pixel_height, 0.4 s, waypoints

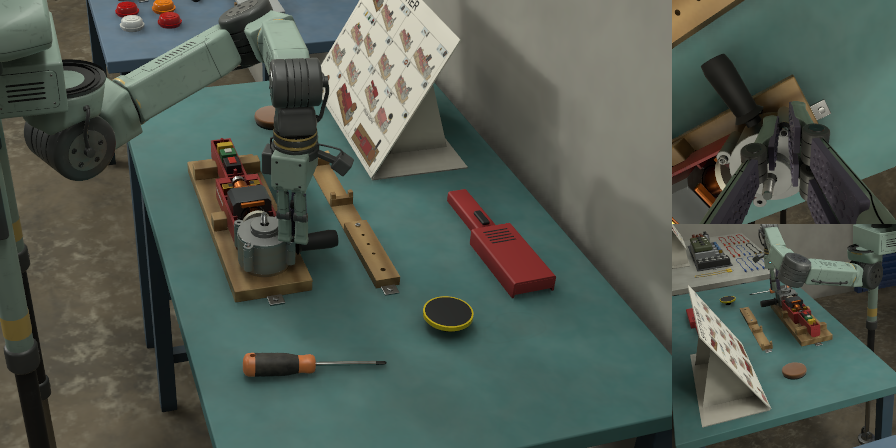R -38 870 1303, 0 100 0, -20 0 -98, 8. Base. Camera 974, 2 55 83, 100 -3 0

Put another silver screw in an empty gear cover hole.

R292230104500606500492 B500500500
